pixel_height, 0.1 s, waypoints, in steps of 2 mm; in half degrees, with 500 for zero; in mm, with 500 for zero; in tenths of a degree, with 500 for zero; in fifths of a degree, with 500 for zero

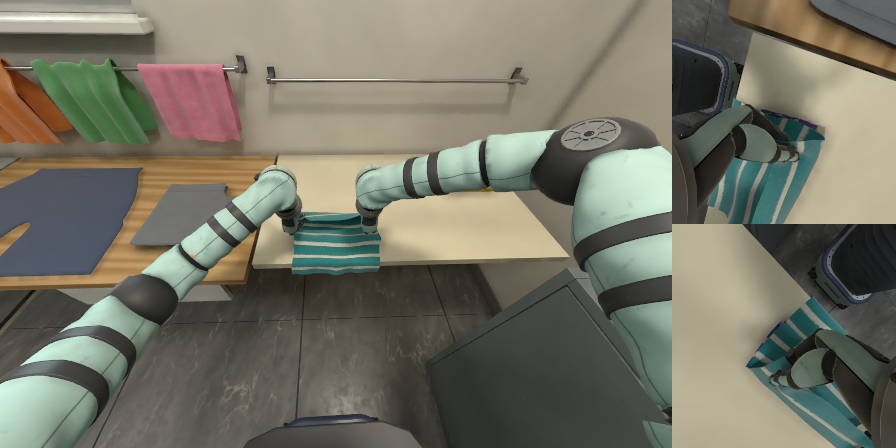R 98 468 447, 3 57 82, -2 82 -57, 0, tips 12 33 106, 19 40 105, 4 42 106. L -94 467 440, 30 57 77, 21 -82 53, 0, tips 13 -32 106, 18 -41 105, 6 -41 106. Base. Head -3 34. Camera 1271, 1 75 67, 100 -1 0

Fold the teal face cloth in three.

R367220400499500500500t502524490i497486493m500493497 L299222400499500501500t503474490i498514493m498508496 B499500501 E500499
